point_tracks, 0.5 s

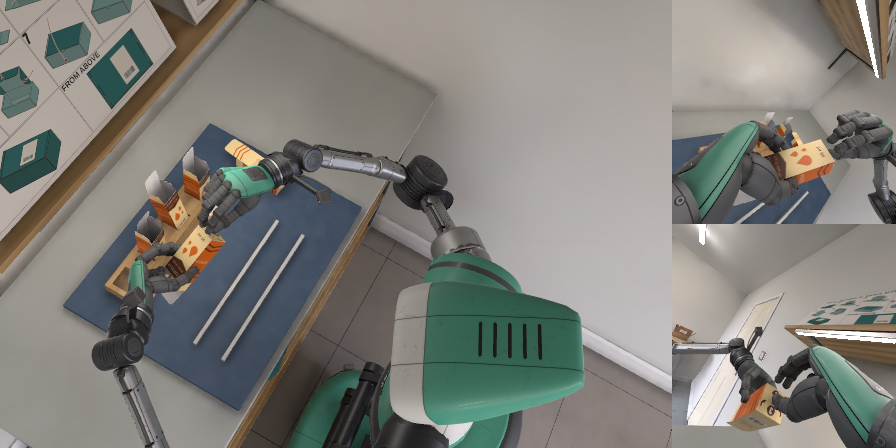R -222 3 1235, -67 73 11, -36 -19 -91, 14, tips 15 32 124, 24 61 125, 6 61 125, -10 40 66, -22 39 60. L -278 69 1254, 68 -29 67, 66 65 -39, 37, tips 14 -22 124, 23 -73 125, 6 -73 125, -11 -43 56, -22 -41 51. Base. Camera 2336, 16 -44 -88
0: (255.4, 174.9, 1.221)
1: (216.5, 226.2, 1.250)
2: (206.6, 222.8, 1.219)
3: (0.015, 0.032, 0.124)
4: (0.024, 0.061, 0.125)
5: (0.006, 0.061, 0.125)
6: (-0.010, 0.040, 0.066)
7: (-0.022, 0.039, 0.060)
10: (124.5, 283.6, 1.173)
11: (191.8, 271.1, 1.242)
12: (174.1, 250.3, 1.265)
13: (0.014, -0.022, 0.124)
14: (0.023, -0.073, 0.125)
15: (0.006, -0.073, 0.125)
16: (-0.011, -0.043, 0.056)
17: (-0.022, -0.041, 0.051)
base: (0.000, 0.000, 0.000)

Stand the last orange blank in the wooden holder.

0: (270.1, 154.8, 1.220)
1: (227.0, 205.5, 1.239)
2: (218.5, 200.0, 1.207)
3: (0.015, 0.033, 0.125)
5: (0.006, 0.061, 0.126)
7: (-0.021, 0.039, 0.060)
10: (125.0, 283.2, 1.173)
11: (190.0, 268.0, 1.245)
12: (176.9, 252.6, 1.262)
13: (0.016, -0.040, 0.120)
14: (0.022, -0.064, 0.123)
15: (0.006, -0.065, 0.123)
16: (-0.010, -0.043, 0.056)
17: (-0.021, -0.041, 0.051)
